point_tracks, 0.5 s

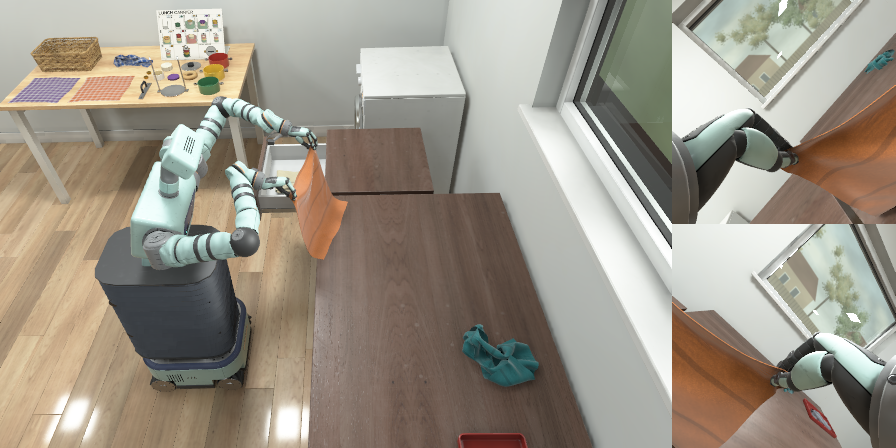R -150 -98 1685, 58 64 51, 81 -34 -48, 0, tips 12 34 105, 17 43 106, 3 40 106. L -88 -299 1888, 57 67 48, -79 29 54, 0, tips 12 -31 105, 14 -40 105, 3 -39 106. Base. Camera 2169, -3 -72 -70
0: (270.0, 171.4, 1.623)
1: (289.9, 196.2, 1.689)
2: (294.3, 194.1, 1.680)
3: (0.012, 0.034, 0.105)
4: (0.017, 0.043, 0.106)
5: (0.003, 0.040, 0.106)
10: (294.0, 123.3, 1.831)
11: (310.6, 147.8, 1.894)
12: (314.5, 145.9, 1.883)
13: (0.012, -0.031, 0.105)
14: (0.014, -0.040, 0.105)
15: (0.003, -0.039, 0.106)
base: (0.000, 0.000, 0.000)

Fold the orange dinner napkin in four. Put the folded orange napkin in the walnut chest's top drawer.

0: (265.2, 147.4, 1.643)
1: (283.0, 174.1, 1.710)
2: (287.5, 172.3, 1.700)
3: (0.014, 0.051, 0.099)
4: (0.016, 0.032, 0.102)
5: (0.004, 0.034, 0.102)
10: (296.3, 103.5, 1.844)
11: (310.7, 129.6, 1.908)
12: (314.7, 128.1, 1.896)
13: (0.014, -0.047, 0.099)
14: (0.016, -0.031, 0.101)
15: (0.004, -0.033, 0.102)
